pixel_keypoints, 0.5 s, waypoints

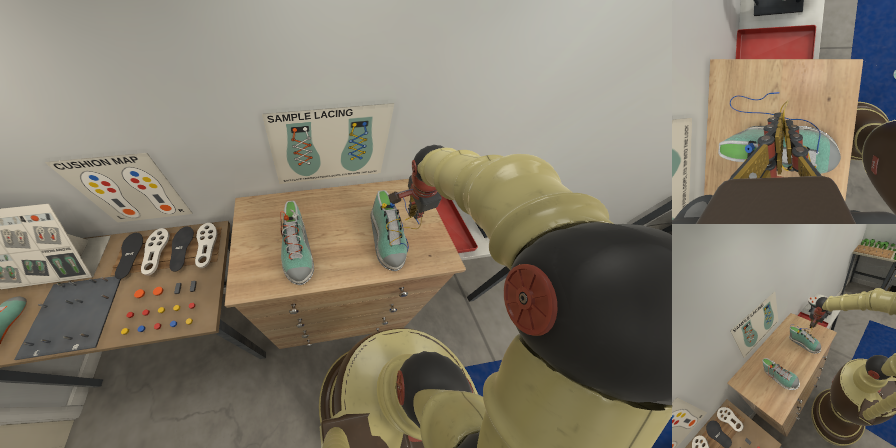R 258 -35 796, 18 34 92, 28 88 -38, 2. Camera 1729, 0 -58 -82

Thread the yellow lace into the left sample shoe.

R567452513565472509566477515
